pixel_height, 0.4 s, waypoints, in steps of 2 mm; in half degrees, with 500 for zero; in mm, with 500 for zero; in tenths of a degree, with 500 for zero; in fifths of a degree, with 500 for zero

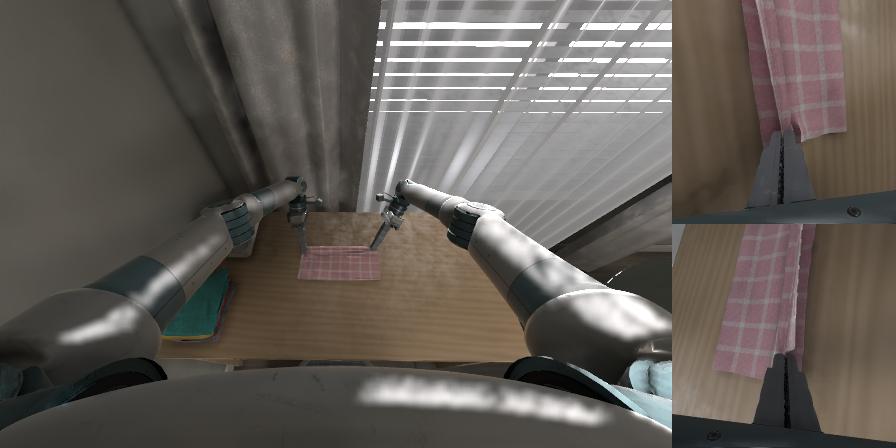R 156 804 455, -42 76 -49, 0 54 84, 2. L -131 808 448, 7 84 -54, 0 -54 -84, 2. Base. Head 0 54. Camera 1591, 0 82 58, 100 0 0

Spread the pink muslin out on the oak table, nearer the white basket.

R373246393500500500499 L303248392500500500498 B500500500
